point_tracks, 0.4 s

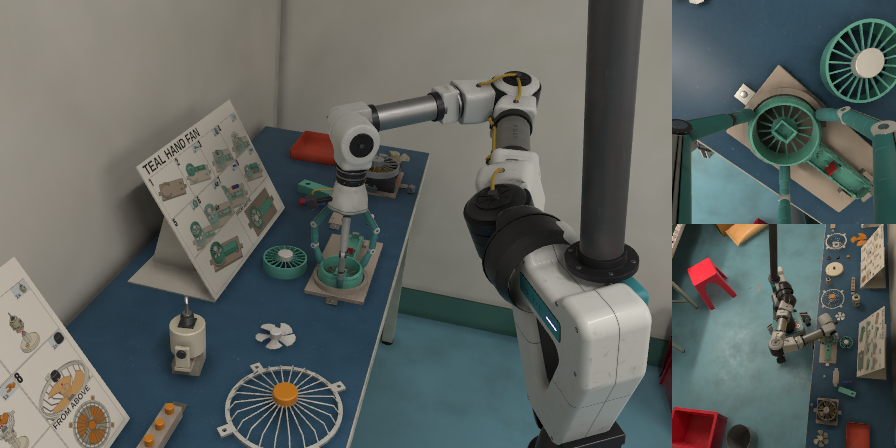R 10 92 1308, -9 87 49, 6 -49 87, 88, tips 0 -49 199, 43 26 199, -44 27 199. Base. Camera 760, 8 -87 -49
0: (345.4, 217.0, 1.249)
1: (338.7, 281.8, 1.261)
2: (341.2, 253.4, 1.355)
3: (0.000, -0.049, 0.199)
4: (0.043, 0.026, 0.199)
5: (-0.044, 0.027, 0.199)
base: (0.000, 0.000, 0.000)

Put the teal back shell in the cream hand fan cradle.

0: (345.2, 220.2, 1.253)
1: (338.8, 282.6, 1.271)
2: (340.9, 258.1, 1.352)
3: (0.000, -0.041, 0.198)
4: (0.026, 0.019, 0.197)
5: (-0.027, 0.020, 0.197)
